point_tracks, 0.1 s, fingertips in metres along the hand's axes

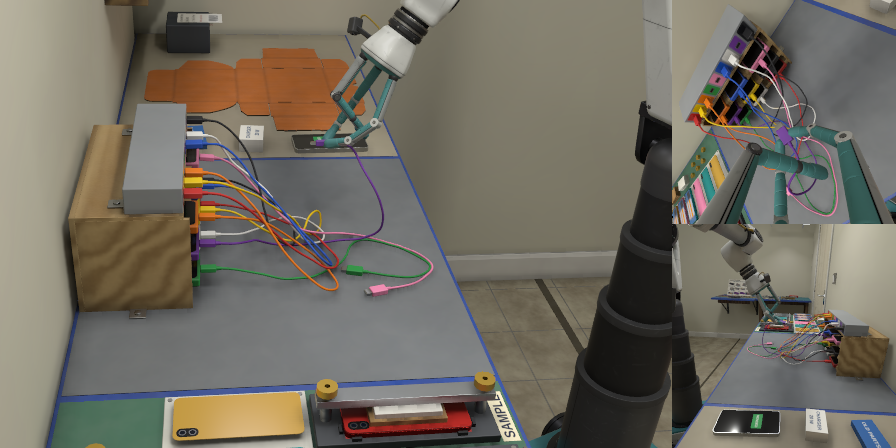R -16 -134 1368, -58 78 23, 74 40 54, 39, tips 0 53 154, 12 7 198, -11 0 196. Base. Camera 1596, 5 -86 -50
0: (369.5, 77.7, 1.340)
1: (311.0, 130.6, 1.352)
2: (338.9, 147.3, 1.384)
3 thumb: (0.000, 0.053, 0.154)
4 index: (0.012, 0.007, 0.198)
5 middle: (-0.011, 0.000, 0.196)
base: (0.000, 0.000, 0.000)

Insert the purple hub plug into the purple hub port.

0: (349.2, 60.5, 1.326)
1: (292.0, 112.4, 1.354)
2: (314.0, 126.9, 1.373)
4 index: (-0.003, 0.003, 0.192)
5 middle: (0.005, -0.001, 0.191)
